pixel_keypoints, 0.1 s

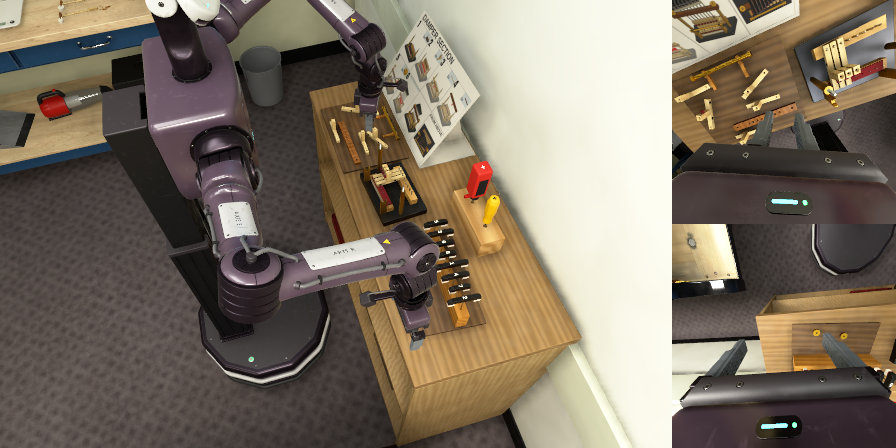R 151 208 1073, 4 55 84, -26 -80 54, 110. L 101 -302 1469, 5 55 83, -18 82 -54, 30. Base. Camera 1229, -4 -55 -83

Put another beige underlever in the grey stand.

R572606500 L528295520530350519527332519 B500500500
